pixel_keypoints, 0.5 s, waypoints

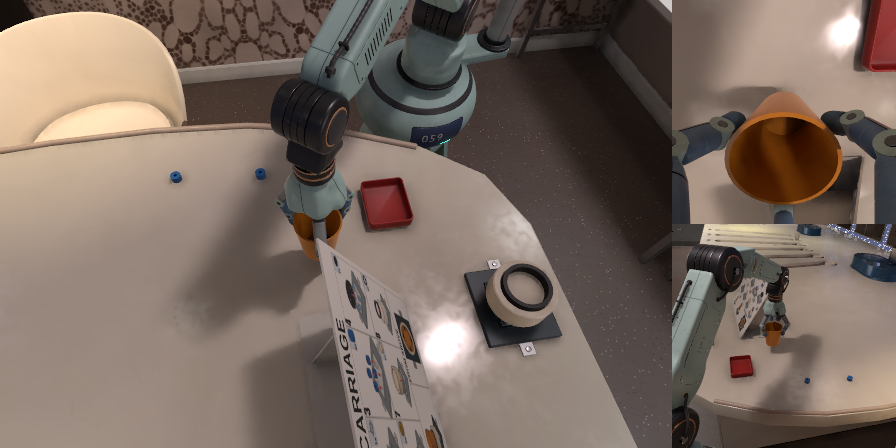R -30 6 720, 0 54 84, 92 33 -21, 71, tips 0 -44 146, 38 21 146, -37 21 146. Base. Camera 723, 1 -54 -84

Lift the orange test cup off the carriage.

R467460562453509550491530556t500508498i487493497m513493497 B500500500
